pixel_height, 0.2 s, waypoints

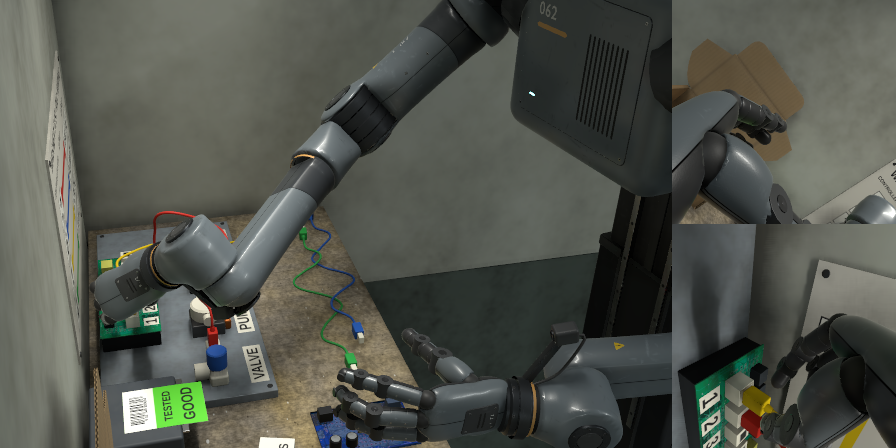R -289 688 1004, -24 53 82, -85 30 -44, 12, tips 17 26 123, 25 66 124, 6 44 74, -13 40 66. L 61 570 719, -78 -8 62, 62 4 78, 96, tips 17 13 122, 29 -106 123, 6 -107 125, -18 -107 121. Base. Camera 788, 1 49 87, 100 -2 0

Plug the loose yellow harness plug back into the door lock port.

R133296121494503502500t500500500i500500500m500500500r500500500 L381361218 B500500500
